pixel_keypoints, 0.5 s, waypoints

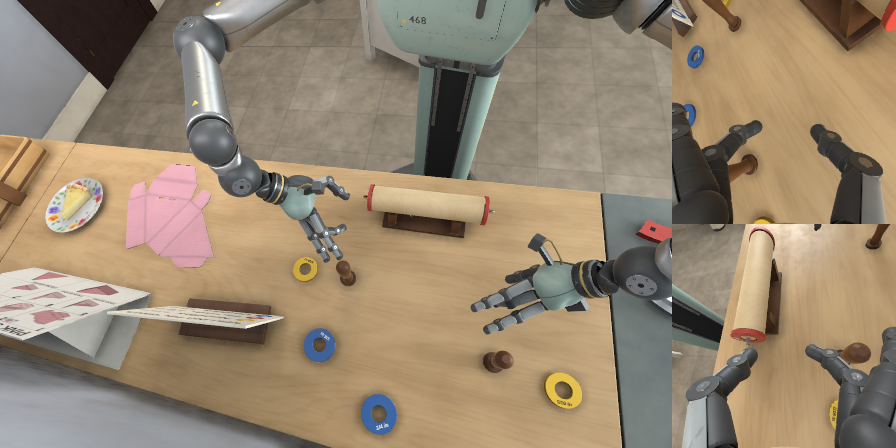R 12 -26 747, 80 26 54, -10 95 -30, 55, tips 0 -40 145, 23 102 129, 0 33 147, -23 103 129. L 336 131 682, -46 26 85, 73 -43 53, 56, tips 0 40 145, 23 -103 129, 0 -33 147, -23 -103 129. Base. Camera 806, -17 -42 -89

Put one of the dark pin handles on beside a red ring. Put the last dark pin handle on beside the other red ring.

R476491412506500468502545467t500506500i500501500m500499500r500500500 L705615406683638404652654441t500494500i500500500m500501500r500501500 B500500500
